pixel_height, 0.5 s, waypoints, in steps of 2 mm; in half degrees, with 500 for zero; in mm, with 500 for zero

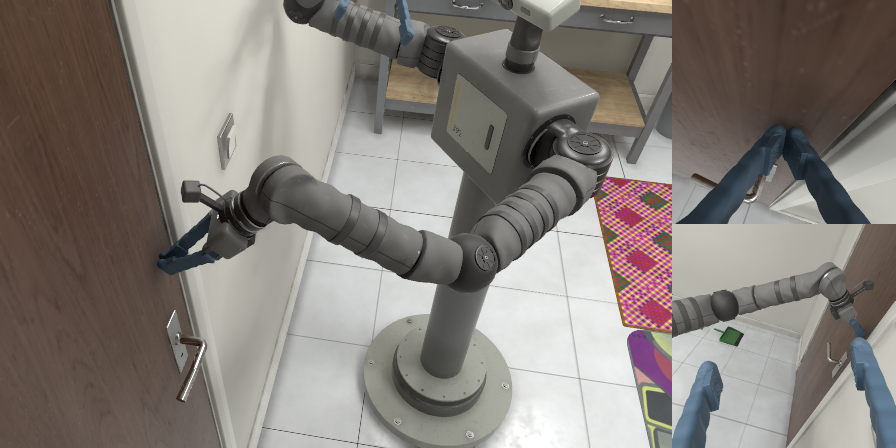R 86 504 1034, -8 36 -93, -92 -38 -7, 124. L -250 724 631, -76 64 -1, -1 0 100, 0. Camera 1936, 2 71 71, 100 -3 0

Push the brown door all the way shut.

R373023716500500500500 L205239606499509498500
